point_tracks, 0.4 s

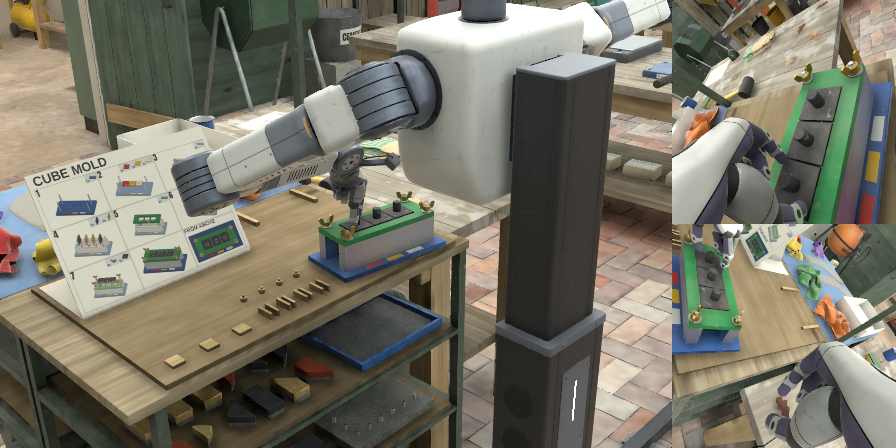R 312 -191 1995, 4 91 41, -99 -1 12, 11, tips 15 29 125, 15 66 126, 7 44 74, -10 40 66, -21 39 60. L 44 -15 1842, 1 89 45, -17 45 -88, 29, tips 15 -17 125, 15 -77 125, 6 -44 73, -10 -40 63, -21 -39 58. Base. Camera 861, -4 -91 -41
0: (470.8, 90.0, 1.946)
1: (476.2, 140.4, 1.994)
2: (462.6, 140.5, 1.997)
3: (0.015, 0.029, 0.125)
4: (0.015, 0.066, 0.126)
5: (0.007, 0.044, 0.074)
6: (-0.010, 0.040, 0.066)
7: (-0.021, 0.039, 0.060)
10: (355.3, 164.2, 1.788)
11: (353.8, 221.1, 1.821)
12: (357.2, 211.1, 1.863)
13: (0.015, -0.017, 0.125)
14: (0.015, -0.077, 0.125)
15: (0.006, -0.044, 0.073)
16: (-0.010, -0.040, 0.063)
17: (-0.021, -0.039, 0.058)
base: (0.000, 0.000, 0.000)

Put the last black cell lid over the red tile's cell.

3: (0.015, 0.028, 0.125)
4: (0.015, 0.065, 0.126)
5: (0.007, 0.044, 0.073)
10: (354.9, 154.9, 1.777)
11: (353.4, 212.2, 1.810)
12: (356.8, 202.4, 1.853)
13: (0.015, -0.017, 0.124)
14: (0.015, -0.078, 0.125)
15: (0.006, -0.044, 0.074)
16: (-0.010, -0.040, 0.065)
17: (-0.021, -0.039, 0.059)
